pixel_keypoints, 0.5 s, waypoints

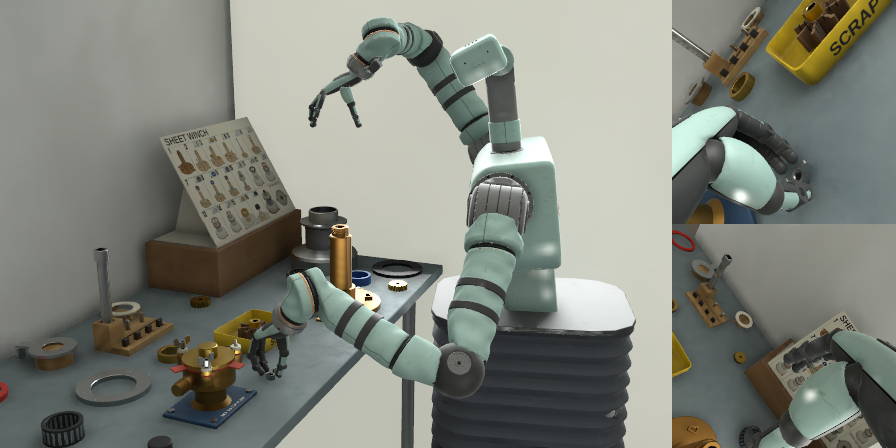R -1 -218 1682, 1 97 26, -98 -4 20, 81, tips 13 -10 103, 18 89 104, 3 90 105. L -122 275 1477, 1 97 26, 86 12 -50, 20, tips 13 -23 105, 18 -56 106, 3 -56 106. Base. Camera 667, -1 -97 -26

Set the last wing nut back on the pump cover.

R498264500521349500476348500 L433632501440722504431718498t500493500i500509500m500512500 B500500500
